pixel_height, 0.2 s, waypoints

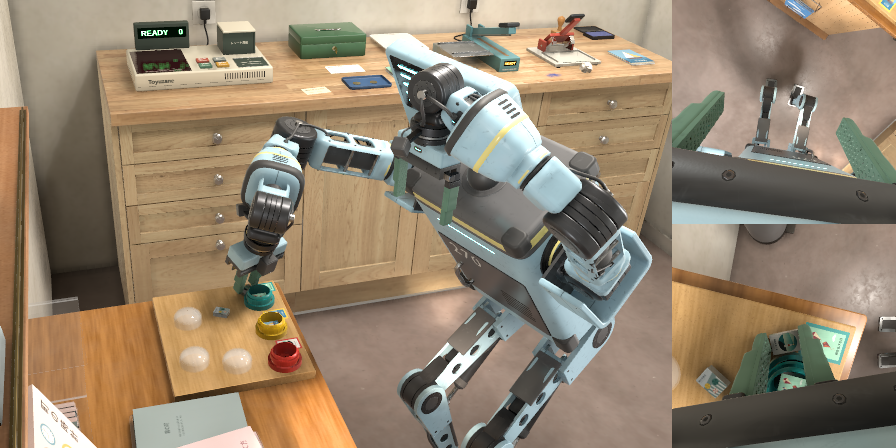R -139 894 1314, -24 94 25, 71 0 71, 28. L 179 626 1187, 0 100 0, -59 0 81, 110. Camera 934, 2 49 87, 100 -5 0

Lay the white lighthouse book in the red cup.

R245283040500500500497 L421202308
